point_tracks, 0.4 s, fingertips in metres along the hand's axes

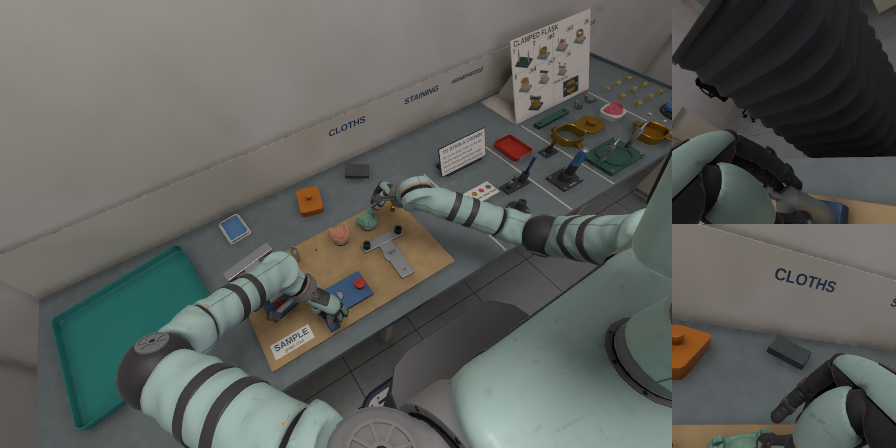R 110 -58 929, -40 53 74, 1 -81 59, 5, tips 13 27 104, 13 52 105, 6 37 62. L -13 227 771, 9 59 80, -97 -12 19, 15, tips 13 -25 104, 20 -53 105, 6 -54 105. Base. Camera 827, -8 -59 -80
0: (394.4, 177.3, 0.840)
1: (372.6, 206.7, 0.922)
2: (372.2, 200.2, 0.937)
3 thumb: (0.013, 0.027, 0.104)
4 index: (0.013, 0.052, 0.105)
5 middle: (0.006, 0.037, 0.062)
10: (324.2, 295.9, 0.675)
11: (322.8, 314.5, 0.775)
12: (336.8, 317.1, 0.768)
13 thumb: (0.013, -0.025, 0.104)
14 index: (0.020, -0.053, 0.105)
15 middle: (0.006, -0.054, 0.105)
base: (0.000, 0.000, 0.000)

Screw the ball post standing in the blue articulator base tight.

0: (394.5, 177.3, 0.840)
1: (372.7, 206.7, 0.922)
2: (372.3, 200.2, 0.937)
3 thumb: (0.012, 0.027, 0.104)
4 index: (0.013, 0.052, 0.106)
10: (324.7, 295.8, 0.676)
11: (328.1, 312.4, 0.777)
12: (331.9, 319.4, 0.766)
13 thumb: (0.014, -0.038, 0.100)
14 index: (0.019, -0.046, 0.103)
15 middle: (0.005, -0.048, 0.103)
